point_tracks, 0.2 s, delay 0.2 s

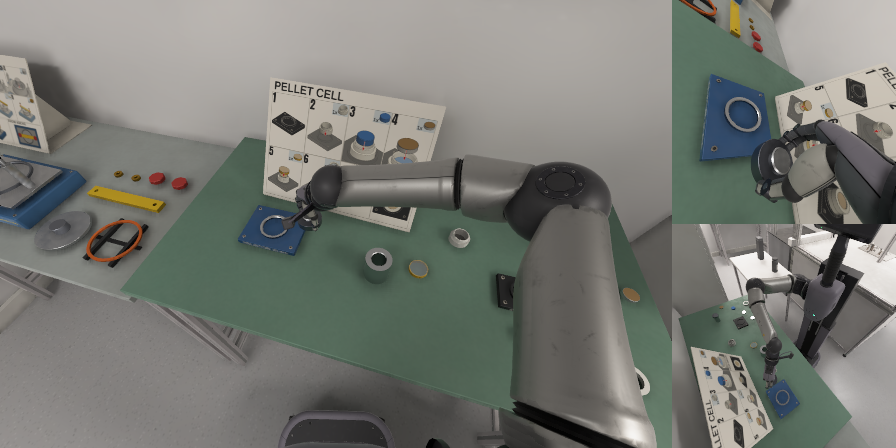R -62 -16 653, 0 62 79, -45 -70 56, 51, tips 13 7 105, 20 71 105, 5 71 105, -9 36 48. Base. Camera 584, 0 -62 -79
0: (303.8, 177.4, 0.559)
1: (314.7, 226.7, 0.633)
2: (302.6, 205.8, 0.672)
3: (0.013, 0.007, 0.105)
4: (0.020, 0.071, 0.105)
5: (0.005, 0.071, 0.105)
6: (-0.009, 0.036, 0.048)
base: (0.000, 0.000, 0.000)

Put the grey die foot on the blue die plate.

0: (262.3, 180.7, 0.590)
1: (277.5, 224.5, 0.670)
2: (267.9, 209.5, 0.699)
3: (0.014, 0.030, 0.101)
4: (0.019, 0.059, 0.104)
5: (0.005, 0.061, 0.103)
6: (-0.009, 0.035, 0.048)
